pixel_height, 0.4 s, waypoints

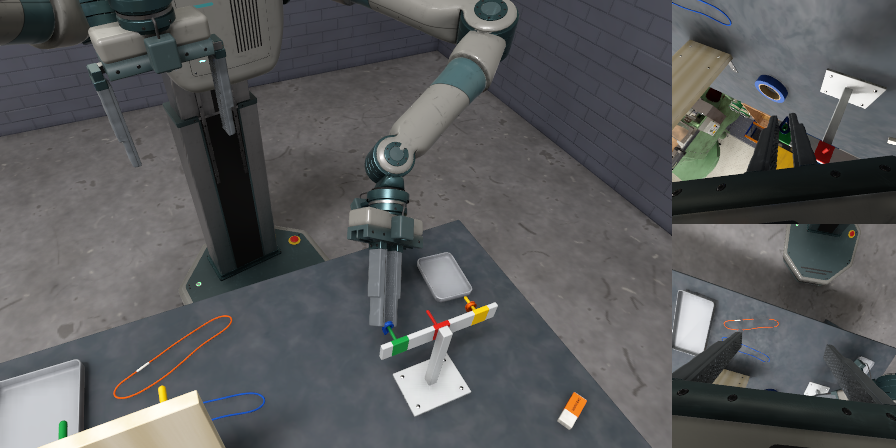R -220 379 544, 0 100 0, 84 0 54, 128. L 71 613 396, -6 55 -83, 76 56 32, 17. Camera 762, 0 71 70, 100 0 0

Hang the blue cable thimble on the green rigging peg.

R182138383 L387328147501500500521
